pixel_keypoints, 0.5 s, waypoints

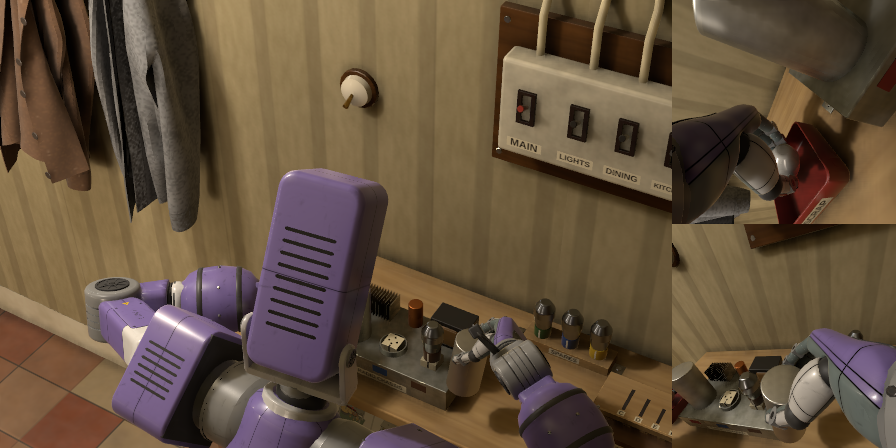R 224 204 1865, -54 29 79, 60 -53 60, 50, tips 15 14 124, 21 77 125, 4 79 125, -13 75 122. L -89 162 2139, -39 43 82, -60 55 -58, 31, tips 15 -25 124, 21 -72 125, 4 -71 125, -12 -66 122. Base. Camera 2335, -4 -77 -64

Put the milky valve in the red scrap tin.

R680658500623696502641667497t502535491i499480496m501488497r501495499 L476593502443642501462615503t500503500i500497500m500498500r500497500 B500500500
